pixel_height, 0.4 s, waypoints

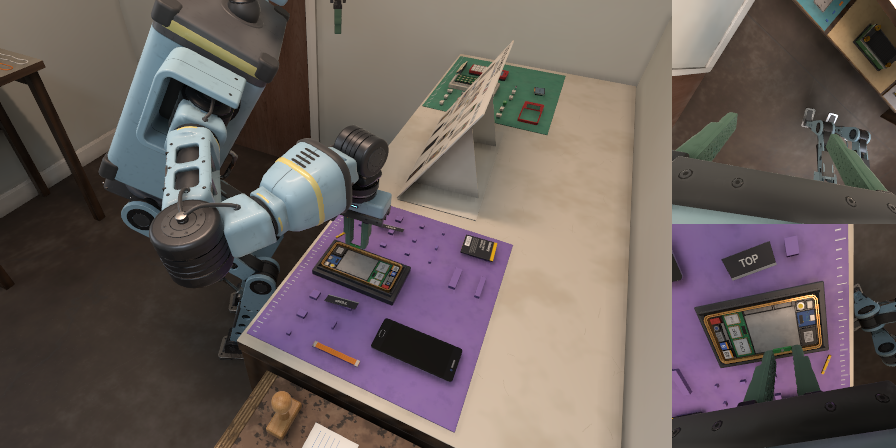R 43 623 631, 0 100 0, -91 0 42, 21. L 6 480 1451, 0 100 0, 1 0 -100, 110. Base. Camera 689, 0 68 74, 100 0 0

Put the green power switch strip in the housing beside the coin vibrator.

R342258047500504501498 L337022208500500500500 B500500500
